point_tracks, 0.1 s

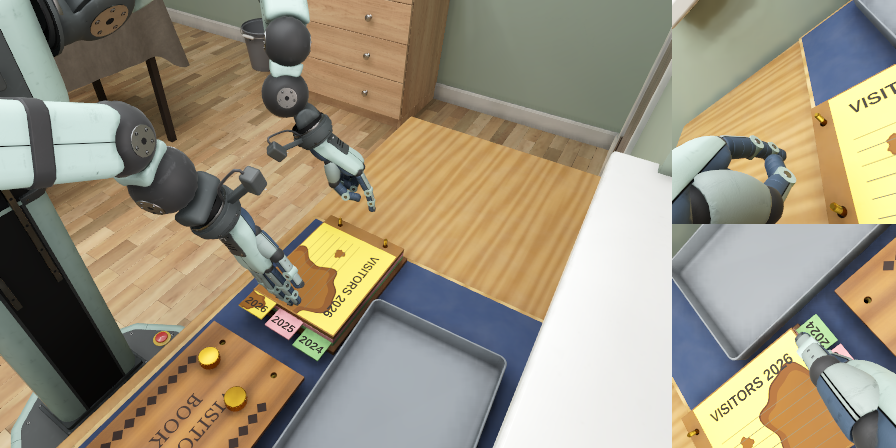R -50 18 620, 66 -19 72, 4 98 21, 25, tips 46 87 62, 22 121 81, 4 129 86, -15 122 82. L 9 -40 789, -5 78 62, -99 -11 5, 0, tips 27 -66 80, 25 -93 102, 4 -34 54, -8 -31 49. Base. Camera 595, 1 -73 -68
0: (222.8, 257.7, 0.534)
1: (296.8, 219.6, 0.616)
2: (298.8, 252.3, 0.625)
3: (0.046, 0.087, 0.062)
4: (0.022, 0.121, 0.081)
5: (0.004, 0.129, 0.086)
6: (-0.015, 0.122, 0.082)
10: (345.1, 136.1, 0.714)
11: (334.7, 198.7, 0.789)
12: (346.4, 199.9, 0.788)
13: (0.027, -0.066, 0.080)
14: (0.025, -0.093, 0.102)
15: (0.004, -0.034, 0.054)
16: (-0.008, -0.031, 0.049)
base: (0.000, 0.000, 0.000)

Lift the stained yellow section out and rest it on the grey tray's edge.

0: (222.8, 261.5, 0.537)
1: (296.5, 223.2, 0.619)
2: (298.5, 255.5, 0.629)
3: (0.047, 0.087, 0.062)
4: (0.022, 0.122, 0.080)
5: (0.003, 0.129, 0.086)
6: (-0.014, 0.122, 0.082)
10: (345.2, 139.7, 0.718)
11: (334.8, 201.7, 0.793)
12: (346.4, 202.9, 0.792)
13: (0.028, -0.066, 0.080)
14: (0.025, -0.092, 0.102)
15: (0.004, -0.033, 0.054)
16: (-0.008, -0.031, 0.050)
